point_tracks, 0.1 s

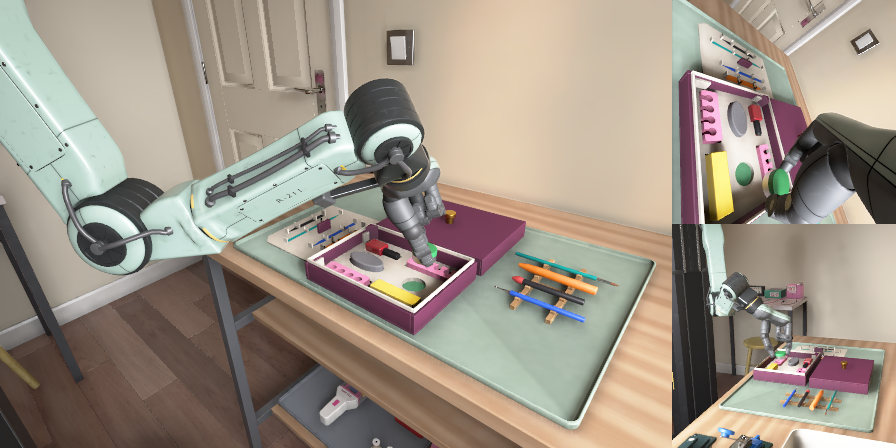R 134 33 631, 40 82 40, 9 -47 88, 19, tips 20 29 149, 20 81 150, 8 54 77, -13 52 68. Camera 422, -7 -89 -45
0: (395.4, 176.7, 0.583)
1: (423.4, 251.4, 0.614)
2: (420.8, 238.1, 0.649)
3: (0.020, 0.029, 0.149)
4: (0.020, 0.081, 0.150)
5: (0.008, 0.054, 0.077)
6: (-0.013, 0.052, 0.068)

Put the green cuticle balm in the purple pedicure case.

0: (386.4, 186.5, 0.609)
1: (413.9, 254.3, 0.648)
2: (411.6, 246.4, 0.670)
3: (0.021, 0.037, 0.147)
4: (0.021, 0.074, 0.149)
5: (0.008, 0.054, 0.076)
6: (-0.013, 0.051, 0.068)
